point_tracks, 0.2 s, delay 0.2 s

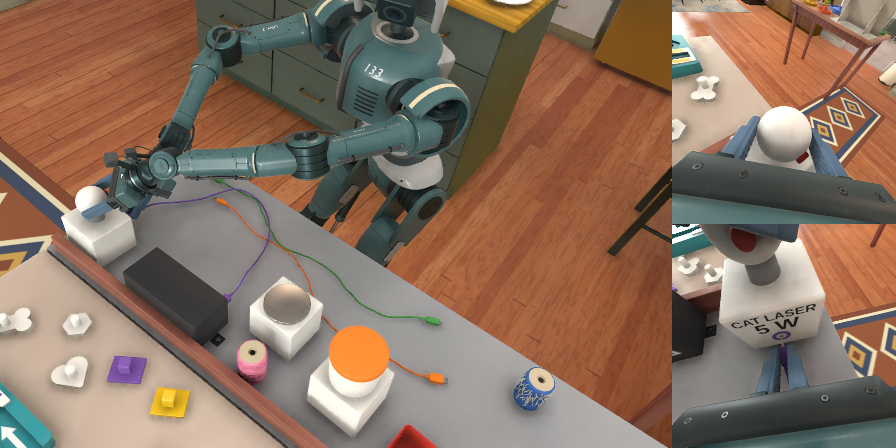R -495 -29 1386, -53 84 11, -77 -53 36, 11. L -540 -50 1260, -89 37 27, -12 -75 66, 66. Base. Camera 1097, 12 -67 -73
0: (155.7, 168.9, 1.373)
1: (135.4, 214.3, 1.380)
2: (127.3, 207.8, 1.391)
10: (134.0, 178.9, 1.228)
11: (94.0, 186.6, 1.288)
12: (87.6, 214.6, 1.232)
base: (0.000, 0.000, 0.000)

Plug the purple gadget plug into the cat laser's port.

0: (152.6, 171.7, 1.371)
1: (131.1, 216.1, 1.380)
2: (125.7, 211.7, 1.387)
10: (133.9, 183.2, 1.235)
11: (94.2, 192.9, 1.293)
12: (88.8, 217.7, 1.243)
